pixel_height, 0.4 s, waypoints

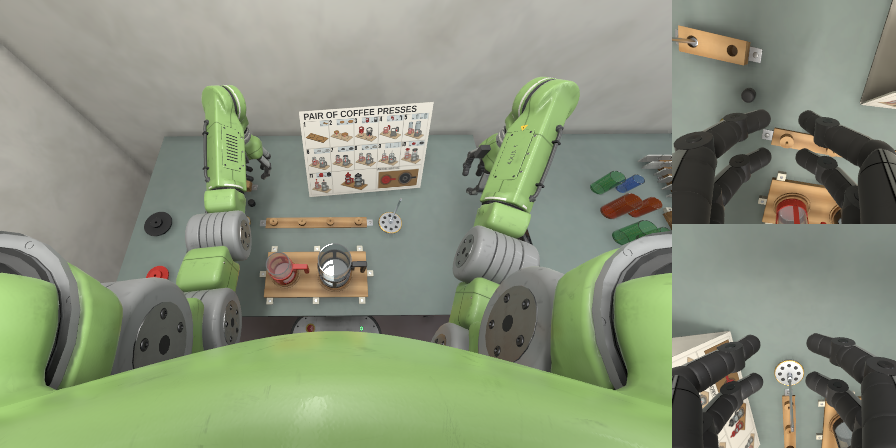R 373 595 390, -1 100 0, 0 0 -100, 37, tips 18 -27 146, 18 27 146, -18 27 146, -18 -27 146. L -249 679 478, 1 100 -1, 98 -1 19, 22, tips 18 19 147, 18 -19 147, -18 -19 147, -18 19 147. Base. Head 0 66. Camera 856, 0 91 40, 100 0 0

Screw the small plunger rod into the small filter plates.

R474180261500500500499i500500500m500500500r500500500 L215165157501450501499t500500500i500500500m500501500r500499500 B500500500 E500500
